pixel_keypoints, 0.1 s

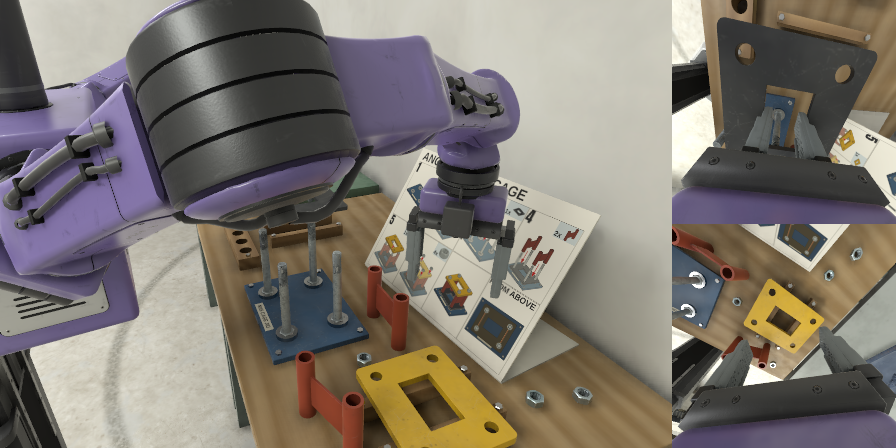R 153 68 569, 1 90 43, 92 16 -35, 94. L -79 -60 945, 1 90 43, 93 -17 34, 33. Base. Camera 538, -1 -90 -43

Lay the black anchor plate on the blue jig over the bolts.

R626446499572562500661589500 L459383437478465444445474437 B500500500
